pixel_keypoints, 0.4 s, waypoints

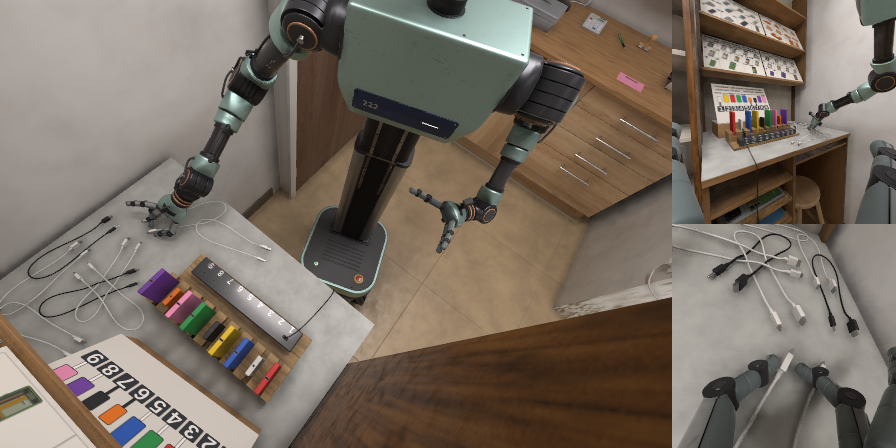R -566 18 994, -72 58 37, -66 -74 -12, 57, tips 0 -13 145, 12 103 128, -12 19 147. L 256 -18 937, -91 11 -40, -29 -86 42, 126, tips 0 96 132, 12 -103 128, -12 -103 128. Base. Camera 1848, 12 -42 -90

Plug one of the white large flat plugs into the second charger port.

R339473500327519499311495500t500500500m500486497 L616483500t500500500i500500500m500500500 B500500500
